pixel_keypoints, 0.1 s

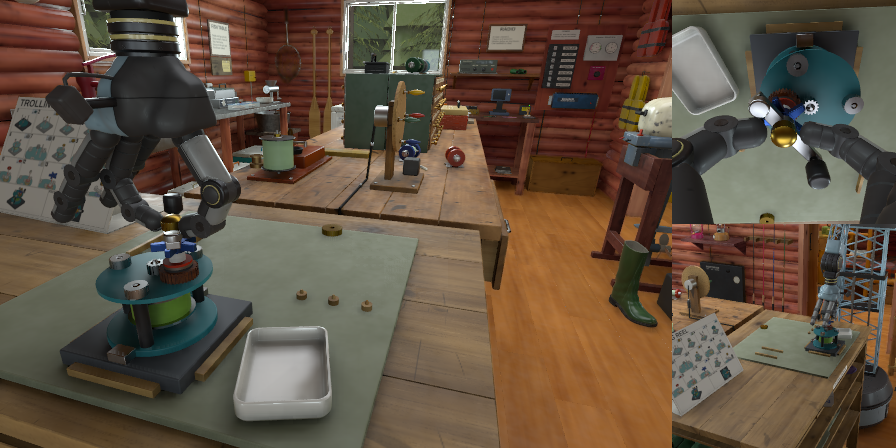R -179 6 438, -2 94 35, -93 -14 34, 28, tips 0 -27 158, 30 125 157, 0 24 159, -30 124 157. Camera 1223, 1 -93 -35

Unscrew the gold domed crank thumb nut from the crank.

R320338498345516485330499516t500500500i500500500m500500500r500500500
